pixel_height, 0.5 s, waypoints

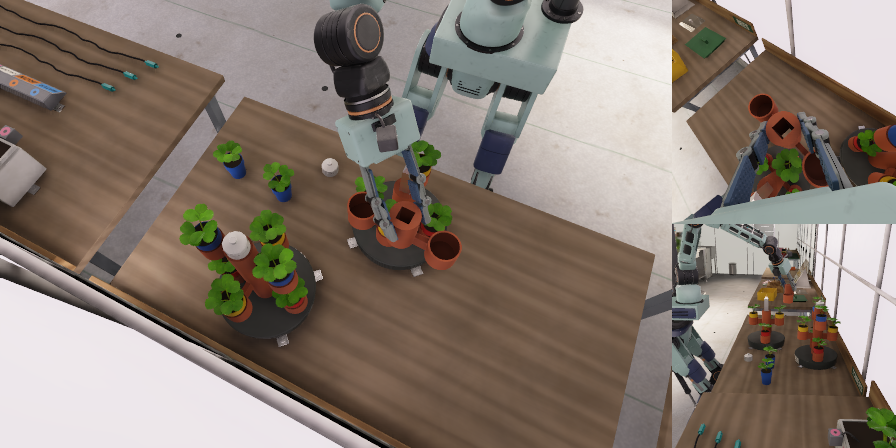R 80 618 284, 29 79 -54, -87 -1 -49, 48. Base. Camera 949, -4 91 41, 100 5 0

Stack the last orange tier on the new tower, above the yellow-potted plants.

R418131381501493499495 B500500500
